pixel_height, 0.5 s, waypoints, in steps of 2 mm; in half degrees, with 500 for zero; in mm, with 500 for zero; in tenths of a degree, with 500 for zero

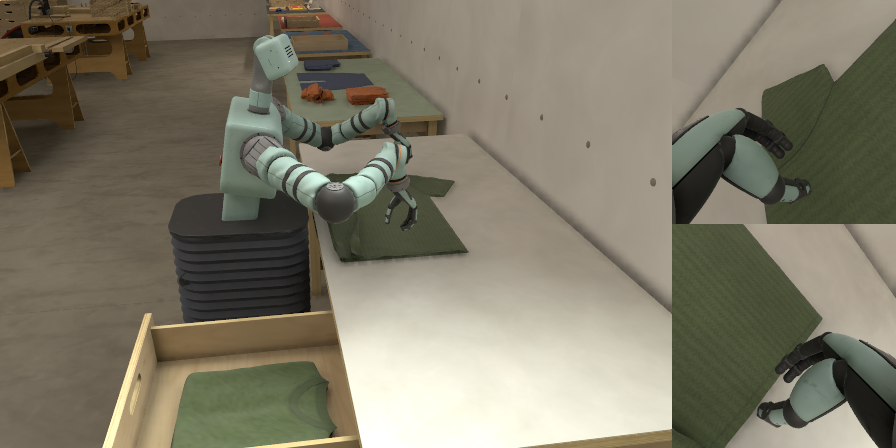R 156 694 1397, -39 92 -5, 91 40 11, 35, tips 12 16 105, 18 63 106, 3 63 105. L 214 695 1908, -23 97 -3, -96 -24 -12, 36, tips 12 -15 105, 18 -63 106, 3 -64 106. Base. Camera 1594, -1 44 90, 100 2 0

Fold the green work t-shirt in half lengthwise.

R452233427505500458497t500501500i500498500m500498500 L441170427504500473497t500498500i500502500m500502500 B500500500
